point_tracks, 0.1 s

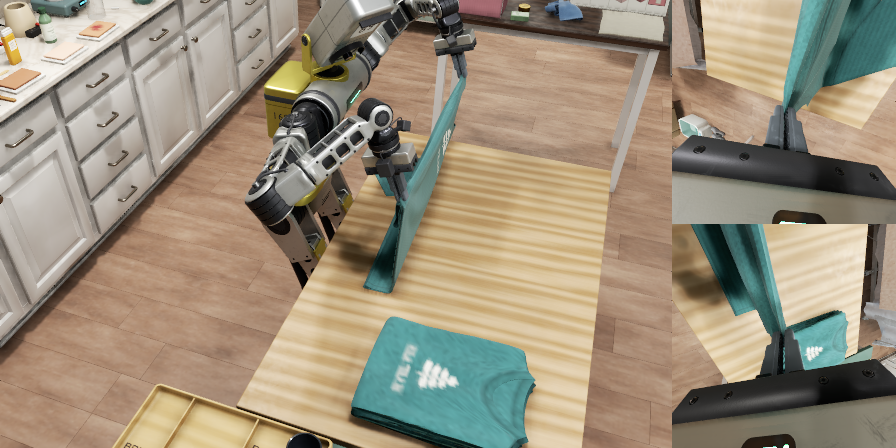R 149 -67 1526, 32 79 52, 88 -4 -47, 4. L 372 -445 1972, 32 80 52, -88 4 48, 4. Base. Camera 2048, -1 -77 -64
0: (385.7, 149.0, 1.464)
1: (395.4, 194.1, 1.532)
2: (405.3, 193.4, 1.520)
10: (452.0, 33.8, 1.910)
11: (457.4, 72.7, 1.977)
12: (465.2, 71.5, 1.966)
base: (0.000, 0.000, 0.000)

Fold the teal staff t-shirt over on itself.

0: (396.1, 157.0, 1.465)
1: (405.8, 201.6, 1.533)
2: (414.0, 201.1, 1.523)
10: (459.8, 39.6, 1.912)
11: (465.1, 78.2, 1.979)
12: (471.8, 77.3, 1.970)
